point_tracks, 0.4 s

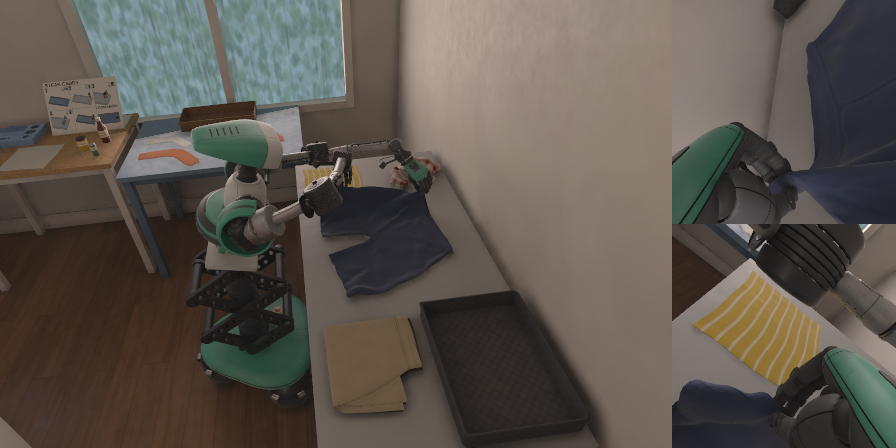R 15 -153 1859, 7 78 62, -7 -61 79, 0, tips 15 42 122, 21 57 125, 4 58 125, -13 52 122, -27 54 109. L 355 -137 1893, 32 69 65, -56 -41 72, 0, tips 16 -44 122, 21 -59 125, 4 -59 125, -13 -55 121, -27 -57 110. Base. Camera 1173, -6 -78 -62
0: (336.7, 160.6, 1.785)
1: (338.8, 187.3, 1.851)
2: (338.4, 184.6, 1.867)
3: (0.015, 0.042, 0.122)
4: (0.021, 0.057, 0.125)
5: (0.004, 0.058, 0.125)
6: (-0.013, 0.052, 0.122)
7: (-0.027, 0.054, 0.109)
10: (413.6, 168.4, 1.815)
11: (417.8, 189.6, 1.900)
12: (421.2, 191.3, 1.885)
13: (0.016, -0.044, 0.122)
14: (0.021, -0.059, 0.125)
15: (0.004, -0.059, 0.125)
16: (-0.013, -0.055, 0.121)
17: (-0.027, -0.057, 0.110)
base: (0.000, 0.000, 0.000)

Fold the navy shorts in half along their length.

0: (340.1, 163.0, 1.722)
1: (342.0, 190.5, 1.788)
2: (341.3, 187.8, 1.803)
3: (0.018, 0.065, 0.111)
4: (0.020, 0.042, 0.119)
5: (0.004, 0.049, 0.121)
7: (-0.027, 0.055, 0.109)
10: (414.7, 168.1, 1.796)
11: (419.4, 189.1, 1.882)
12: (422.8, 190.9, 1.867)
13: (0.016, -0.048, 0.120)
14: (0.021, -0.053, 0.123)
15: (0.004, -0.056, 0.124)
